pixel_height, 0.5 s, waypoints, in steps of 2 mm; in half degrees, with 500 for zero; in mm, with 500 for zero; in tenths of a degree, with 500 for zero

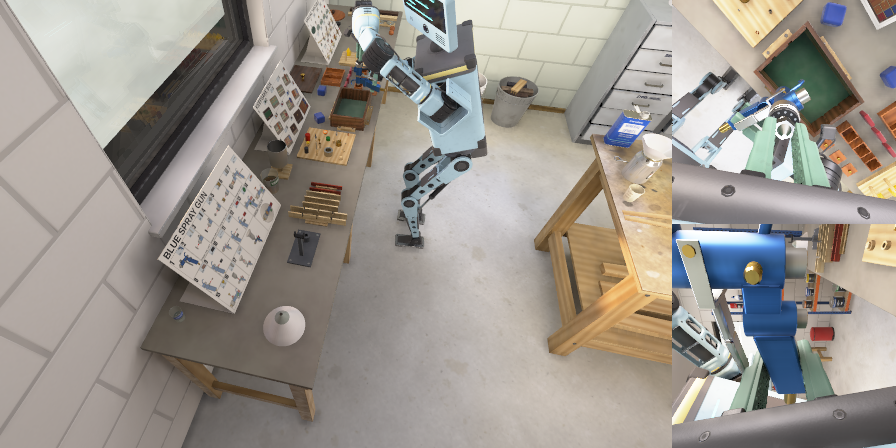R 193 1035 1653, -11 8 -99, -23 97 10, 28. L 118 898 1685, -1 100 1, -41 -1 91, 17. Base. Camera 2079, 0 79 61, 100 -1 0

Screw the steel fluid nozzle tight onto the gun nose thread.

R373085523500500501472 L359056590499607501483 B500500500
